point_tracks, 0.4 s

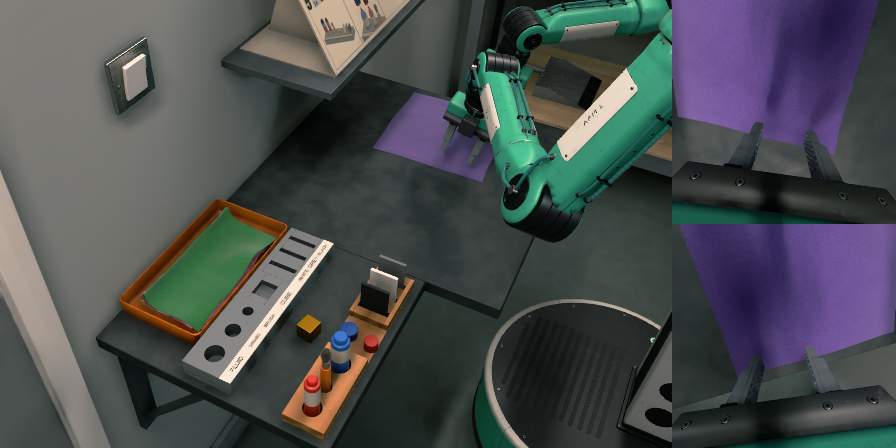R 347 -271 1615, -20 63 75, -86 -48 17, 50. L 259 -154 1487, -20 63 75, 86 49 -18, 50. Base. Camera 947, 2 -72 -69
0: (506.9, 62.5, 1.524)
1: (500.4, 111.4, 1.609)
2: (472.9, 97.4, 1.620)
10: (478.0, 107.0, 1.397)
11: (472.7, 157.8, 1.481)
12: (443.1, 142.2, 1.493)
base: (0.000, 0.000, 0.000)

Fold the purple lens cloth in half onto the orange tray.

0: (483.0, 57.1, 1.541)
1: (484.5, 106.9, 1.618)
2: (456.0, 96.4, 1.636)
10: (454.1, 101.3, 1.414)
11: (457.3, 153.0, 1.491)
12: (426.9, 141.0, 1.510)
